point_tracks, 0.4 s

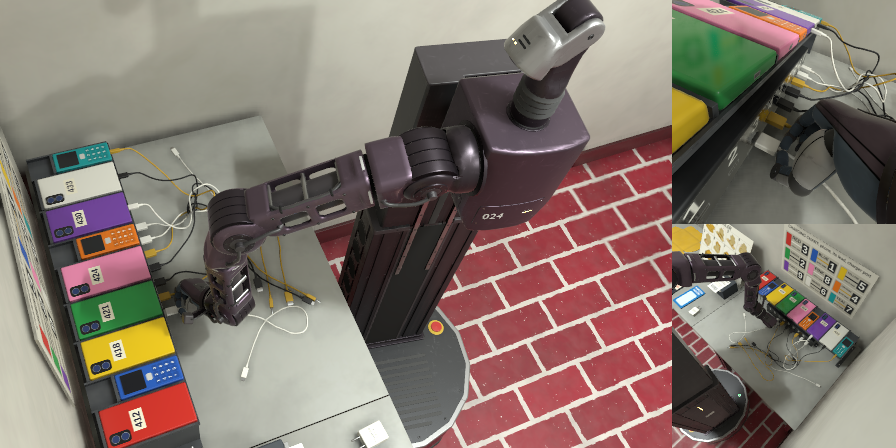R -328 178 1539, -50 59 64, -39 -81 44, 0, tips 14 30 90, 16 43 90, 5 37 56, -8 34 51, -17 33 46. Base. Camera 1450, 12 -52 -84
0: (200.0, 277.3, 1.463)
1: (179.6, 312.5, 1.535)
2: (176.7, 304.3, 1.544)
3: (0.014, 0.030, 0.090)
4: (0.016, 0.043, 0.090)
5: (0.005, 0.037, 0.056)
6: (-0.008, 0.034, 0.051)
7: (-0.017, 0.033, 0.046)
base: (0.000, 0.000, 0.000)

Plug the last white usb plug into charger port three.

0: (194.6, 279.0, 1.459)
1: (174.2, 314.3, 1.531)
2: (171.4, 306.0, 1.540)
3: (0.015, 0.038, 0.087)
4: (0.017, 0.036, 0.087)
5: (0.005, 0.037, 0.054)
6: (-0.008, 0.034, 0.049)
7: (-0.018, 0.033, 0.044)
